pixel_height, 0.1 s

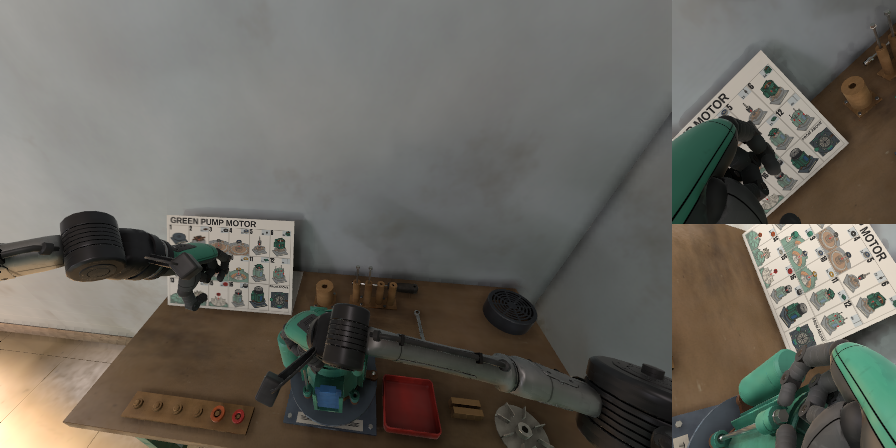R -61 483 246, 1 100 0, -62 1 78, 5, tips 14 33 105, 23 61 107, 7 45 76, -10 41 69, -21 39 62. L -237 375 319, 1 100 1, -26 1 -97, 21, tips 17 -22 106, 17 -72 107, 7 -43 74, -10 -40 66, -21 -39 60. Base. Camera 692, 0 57 82, 100 0 0

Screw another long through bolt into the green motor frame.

R304357209500500500495t494503500i505495500m500500499r500500500l500500500 L212290317500500500501m500499499r500500499l501500499 B500500500
